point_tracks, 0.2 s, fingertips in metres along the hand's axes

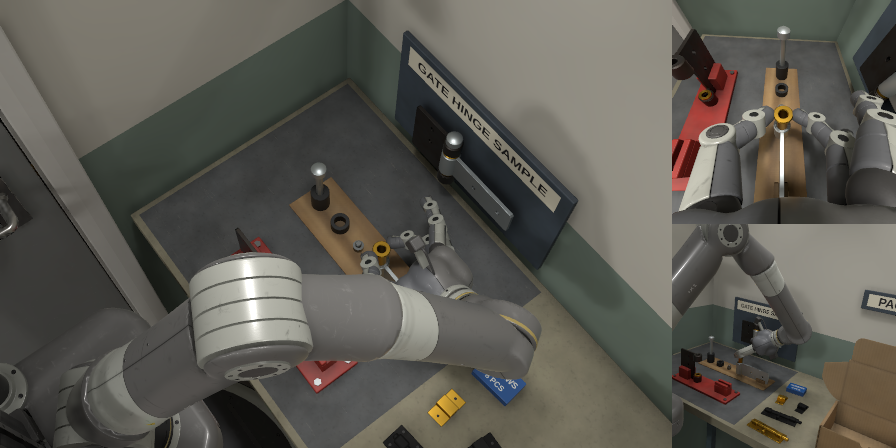R 76 43 1229, -46 -36 81, 82 -53 23, 22, tips 0 -25 176, 30 95 176, 0 21 178, -30 96 176. Camera 1227, -1 -44 -90
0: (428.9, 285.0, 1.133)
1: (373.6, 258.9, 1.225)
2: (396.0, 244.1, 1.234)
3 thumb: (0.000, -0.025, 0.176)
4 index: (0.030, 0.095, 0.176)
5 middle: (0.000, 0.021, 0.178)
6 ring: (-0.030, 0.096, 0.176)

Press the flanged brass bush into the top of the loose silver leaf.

0: (428.8, 285.6, 1.134)
1: (373.8, 259.3, 1.227)
2: (395.8, 244.8, 1.236)
3 thumb: (0.000, -0.026, 0.176)
5 middle: (0.000, 0.022, 0.178)
